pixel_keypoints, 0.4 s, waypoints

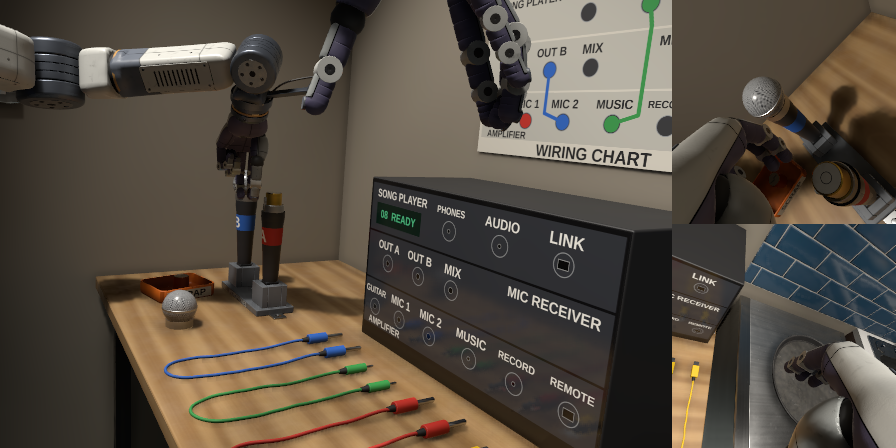R 46 -79 377, -6 98 17, 100 6 5, 96, tips 15 -12 123, 21 106 124, 4 106 125, -13 107 122, -28 104 102. L -146 -54 980, -4 100 7, 33 8 -94, 61, tips 15 -9 124, 24 -85 125, 7 -85 125, -10 -40 66, -21 -39 60. Camera 334, 6 -98 -17

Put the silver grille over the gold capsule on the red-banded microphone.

R584089502480308502654325502 L349418501363515471345531466t500501500i500499500m500499500r500500500l500500500
